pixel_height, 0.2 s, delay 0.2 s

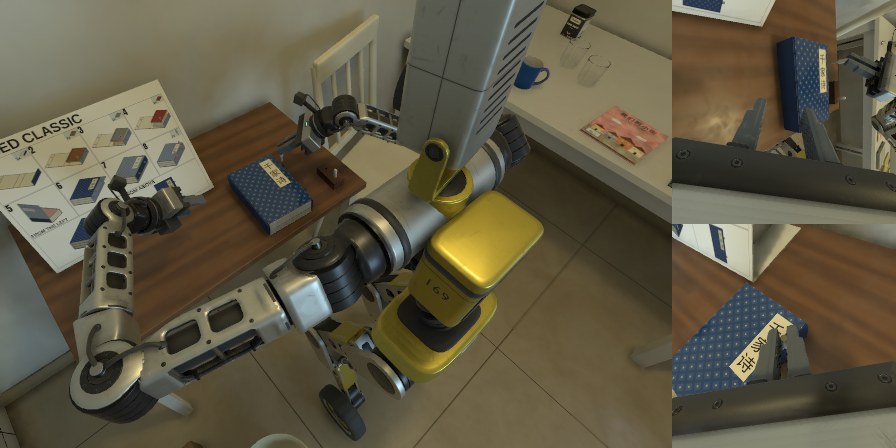R -104 710 743, -77 64 2, 3 0 100, 8. L -282 675 508, 36 65 67, 75 -63 21, 40. Base. Camera 821, 5 82 57, 100 -6 0

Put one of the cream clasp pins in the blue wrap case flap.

R282151096500500500492 L191205146500500500500 B500500500
